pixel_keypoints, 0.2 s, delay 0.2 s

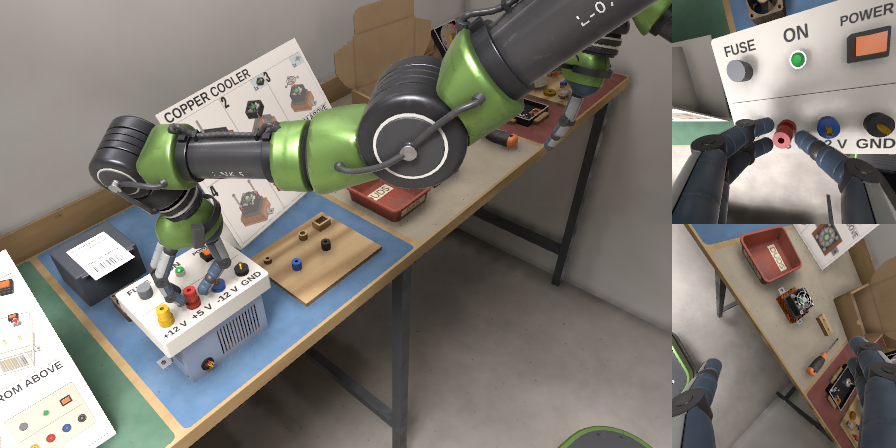R 373 -215 1000, -39 41 83, -25 -91 33, 126, tips 0 -75 146, 12 74 147, -12 74 147. L -214 96 792, -13 84 53, 85 -17 49, 21, tips 0 20 145, 12 -19 146, -12 -18 146. Base. Camera 703, -7 -78 -63

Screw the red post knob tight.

R747264500i500500500m500500500 L339484517358582514349607488t500500500i500501500m500500500 B500500500
